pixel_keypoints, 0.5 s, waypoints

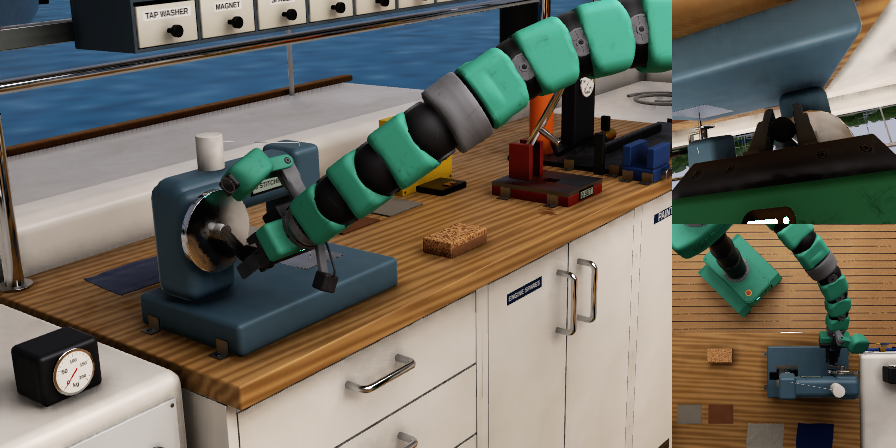R -116 60 1453, -57 44 69, -67 24 -71, 26. Camera 1471, -5 -96 -29

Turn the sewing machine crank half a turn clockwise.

R435518468399568469377580471
